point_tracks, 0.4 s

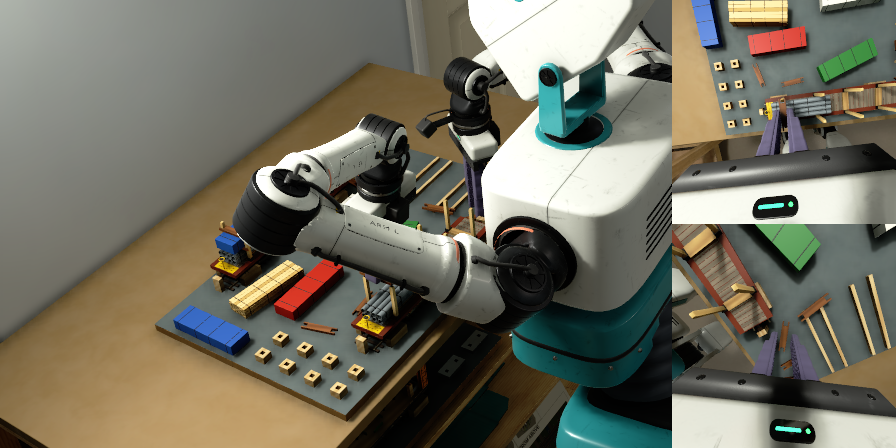R 256 -34 1964, 15 80 58, -24 -54 80, 25. L 65 72 1708, 1 74 68, 61 -54 58, 12. Base. Camera 1203, -15 -80 -58
0: (472.6, 148.0, 1.894)
1: (482.1, 210.7, 1.946)
2: (473.6, 197.5, 1.982)
10: (377.6, 212.0, 1.627)
11: (382.4, 263.5, 1.717)
12: (370.4, 275.0, 1.699)
base: (0.000, 0.000, 0.000)

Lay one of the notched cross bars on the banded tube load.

0: (472.6, 147.8, 1.894)
1: (482.1, 210.6, 1.946)
2: (473.5, 197.3, 1.982)
10: (378.0, 213.6, 1.629)
11: (380.6, 267.1, 1.716)
12: (373.1, 274.3, 1.704)
